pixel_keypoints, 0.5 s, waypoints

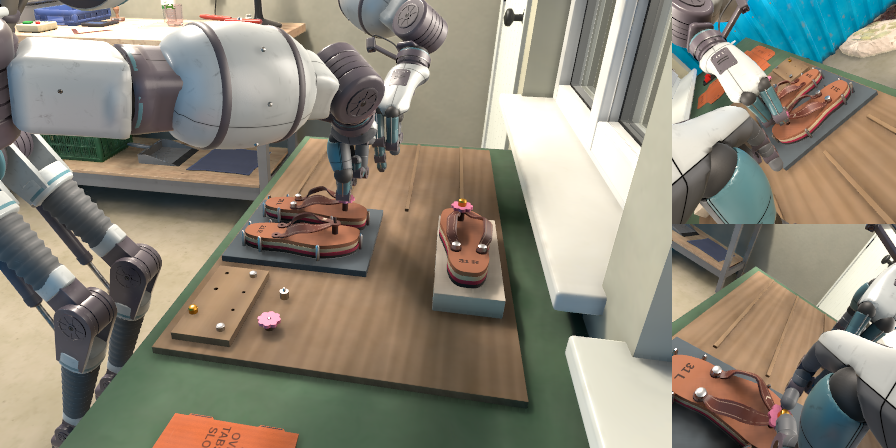R 22 -50 925, 0 88 47, 26 -45 85, 0, tips 24 42 133, 27 70 136, 9 56 79. L 103 -137 1035, 0 89 46, 35 -43 83, 47, tips 21 -12 154, 21 -104 155, 9 -54 93. Base. Camera 464, 0 -88 -47

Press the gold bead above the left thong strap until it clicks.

R512357500510460497513451503t500496500i499507500m500498511 L554302500556385502546403498t500500500i501500500m500500500 B500500500
